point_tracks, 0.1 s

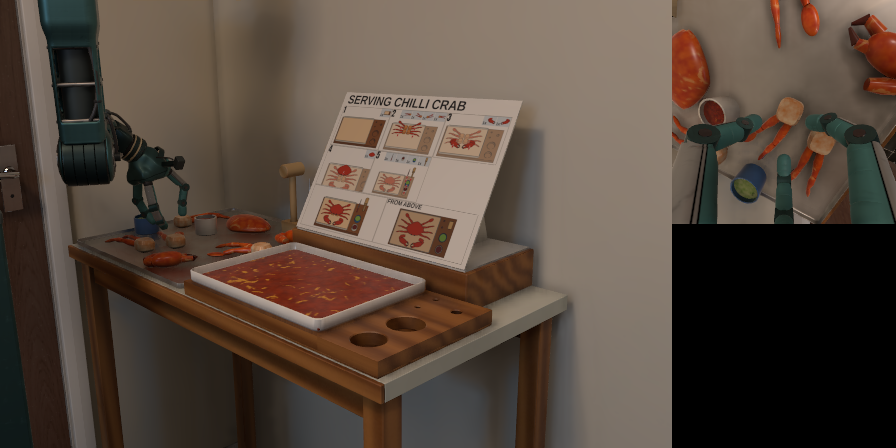R -376 -16 1566, 25 90 36, -80 40 -45, 59, tips 0 -38 153, 32 19 152, -32 19 152. Base. Camera 434, -2 -97 -25
0: (146.0, 165.4, 1.522)
1: (180.6, 209.0, 1.583)
2: (148.2, 223.0, 1.548)
3: (0.000, -0.038, 0.153)
4: (0.032, 0.019, 0.152)
5: (-0.032, 0.019, 0.152)
base: (0.000, 0.000, 0.000)

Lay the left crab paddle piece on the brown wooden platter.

0: (146.9, 169.5, 1.524)
1: (181.7, 212.9, 1.585)
2: (148.9, 227.1, 1.550)
4: (0.033, 0.019, 0.152)
5: (-0.033, 0.019, 0.152)
